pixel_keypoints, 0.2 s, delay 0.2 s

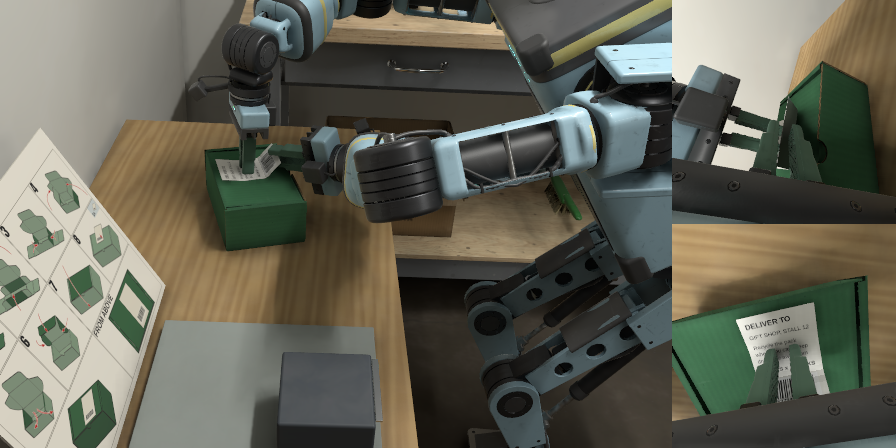R -156 -105 1340, -9 85 52, -29 -52 80, 14. L -102 -119 1341, -87 -14 48, 20 79 58, 13. Base. Camera 1450, 5 -84 -54

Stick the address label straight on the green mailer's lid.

R413318502412421500408405503 L524401507468404507463385510
